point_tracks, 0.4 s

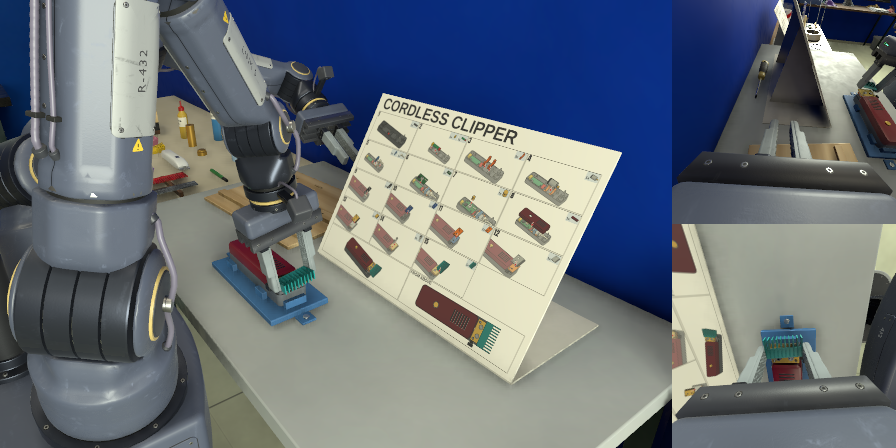R -65 71 774, 15 85 51, -80 40 -43, 50. L 24 -134 1039, 51 75 -42, -82 27 -51, 16. Base. Camera 469, -3 -90 -44
0: (273.2, 200.4, 0.713)
1: (310.5, 261.6, 0.789)
2: (269.9, 283.1, 0.759)
10: (316.8, 113.9, 1.090)
11: (339.8, 156.5, 1.030)
12: (354.6, 152.7, 1.049)
base: (0.000, 0.000, 0.000)

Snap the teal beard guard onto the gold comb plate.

0: (273.4, 204.1, 0.715)
1: (307.8, 266.2, 0.789)
2: (273.0, 284.8, 0.763)
10: (316.7, 113.9, 1.090)
11: (339.8, 156.6, 1.030)
12: (354.6, 152.8, 1.048)
